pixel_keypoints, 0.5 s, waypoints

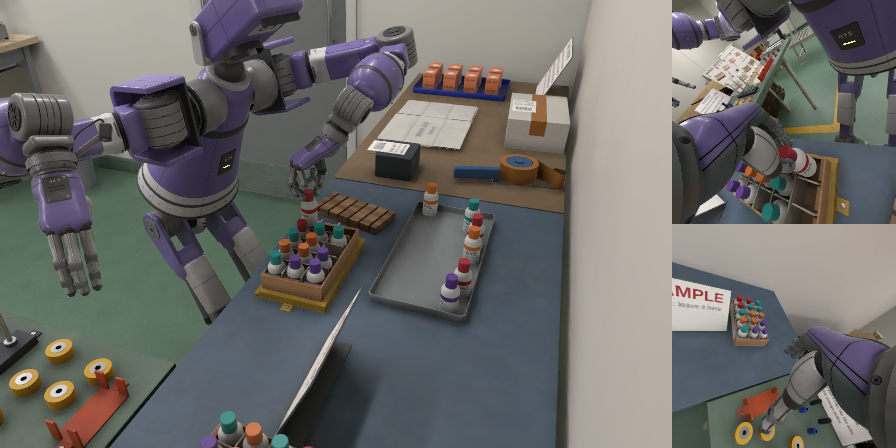R -370 57 800, 2 85 53, 40 48 -78, 96, tips 15 -12 123, 21 106 124, 4 106 125, -13 107 122. L -63 -74 1235, 2 87 49, 95 -17 27, 16, tips 15 -31 124, 24 -63 125, 7 -63 126, -11 -43 56. Base. Camera 741, -2 -85 -53

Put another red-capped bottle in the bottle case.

R232450500 L471406521478475518469478521t501485495i499507498m500508497r500500500 B500500500
